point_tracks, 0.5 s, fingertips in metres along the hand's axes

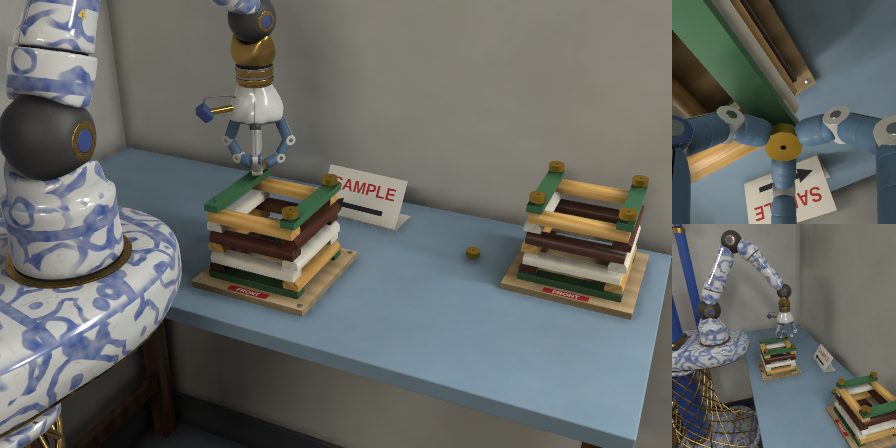R -129 -91 1306, 0 89 46, -3 -46 89, 19, tips 0 -18 132, 15 9 132, -15 8 132. Base. Camera 1463, 0 -89 -46
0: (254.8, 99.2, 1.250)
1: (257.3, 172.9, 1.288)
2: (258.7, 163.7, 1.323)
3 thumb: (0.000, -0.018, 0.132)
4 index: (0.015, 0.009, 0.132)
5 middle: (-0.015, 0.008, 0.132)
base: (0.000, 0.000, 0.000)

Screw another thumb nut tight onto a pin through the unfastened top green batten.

0: (254.4, 98.8, 1.250)
1: (250.6, 169.1, 1.301)
2: (264.3, 166.9, 1.309)
3 thumb: (0.000, -0.013, 0.129)
4 index: (0.008, 0.004, 0.127)
5 middle: (-0.007, 0.003, 0.126)
